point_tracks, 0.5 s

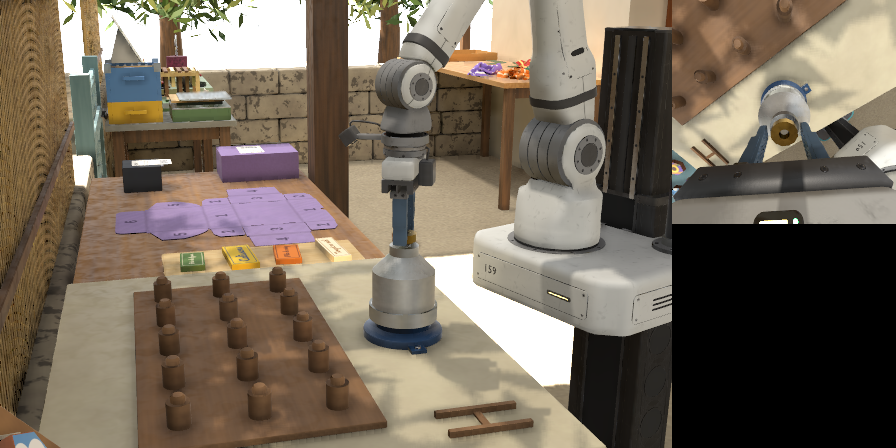R 103 13 1261, 1 96 28, 26 -27 93, 46. Camera 511, -1 -96 -27
0: (403.7, 153.7, 1.228)
1: (398.4, 237.5, 1.230)
2: (406.5, 225.4, 1.291)

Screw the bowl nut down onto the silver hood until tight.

0: (403.8, 153.3, 1.228)
1: (399.8, 235.1, 1.240)
2: (405.4, 226.9, 1.281)
